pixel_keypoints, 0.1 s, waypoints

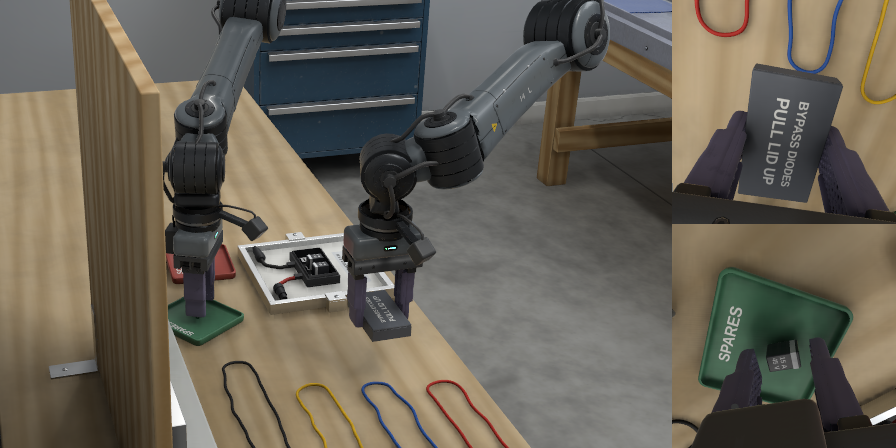R -198 110 1573, -3 90 43, 13 -43 90, 40. L 57 117 1438, -4 90 44, -95 11 -30, 53. Base. Camera 818, 4 -90 -43

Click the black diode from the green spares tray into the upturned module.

R360500499361616511364606488 L547508501520633501564624499 B500500500
